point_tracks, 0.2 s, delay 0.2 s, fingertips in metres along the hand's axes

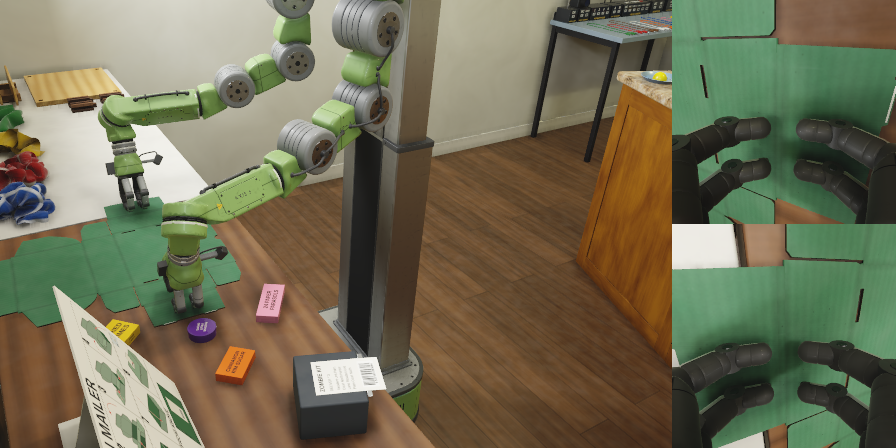R -518 -34 1611, 15 98 16, 45 7 -89, 18, tips 18 -16 129, 18 18 131, -18 18 130, -18 -16 130. L -325 151 1301, -21 62 76, 42 76 -50, 18, tips 18 16 129, 18 -18 130, -18 -18 130, -18 16 130. Base. Camera 800, 3 -87 -50
0: (126.8, 164.3, 1.592)
1: (135.1, 209.4, 1.628)
2: (137.6, 210.2, 1.594)
3 thumb: (0.018, -0.016, 0.129)
4 index: (0.018, 0.018, 0.131)
5 middle: (-0.018, 0.018, 0.130)
6 ring: (-0.018, -0.016, 0.130)
10: (182.0, 262.2, 1.211)
11: (183.2, 302.0, 1.292)
12: (178.0, 287.4, 1.311)
13 thumb: (0.018, 0.016, 0.129)
14 index: (0.018, -0.018, 0.130)
15 middle: (-0.018, -0.018, 0.130)
16 ring: (-0.018, 0.016, 0.130)
base: (0.000, 0.000, 0.000)

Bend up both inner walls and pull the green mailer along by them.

0: (126.3, 164.6, 1.603)
1: (134.7, 209.6, 1.640)
2: (137.4, 210.3, 1.602)
3 thumb: (0.018, -0.020, 0.132)
5 middle: (-0.018, 0.018, 0.131)
6 ring: (-0.018, -0.019, 0.131)
10: (181.1, 261.9, 1.221)
11: (182.5, 301.6, 1.303)
12: (176.7, 285.4, 1.323)
13 thumb: (0.018, 0.020, 0.131)
14 index: (0.018, -0.017, 0.130)
15 middle: (-0.018, -0.017, 0.130)
16 ring: (-0.018, 0.020, 0.132)
base: (0.000, 0.000, 0.001)
